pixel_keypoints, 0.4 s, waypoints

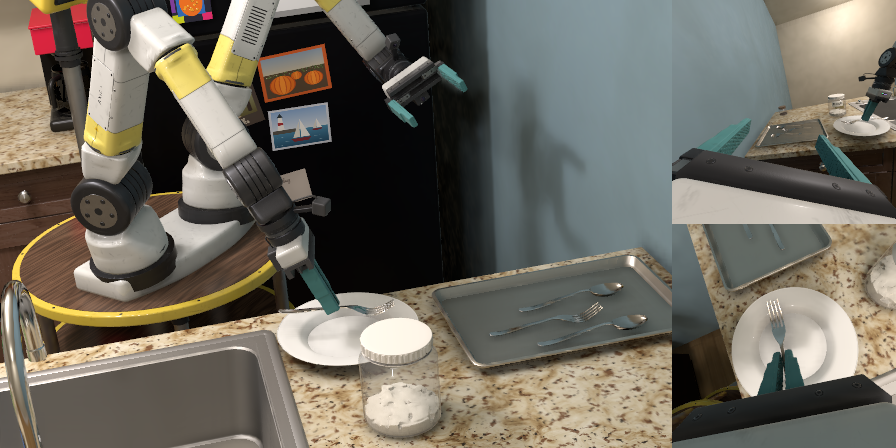R -10 133 1884, 47 80 38, 0 43 -90, 7. L 198 -241 2219, 35 43 -83, -81 58 -4, 110. Camera 976, -9 -90 -42

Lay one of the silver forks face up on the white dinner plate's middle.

R461538502495617500495625504 L574288500572346500625289500
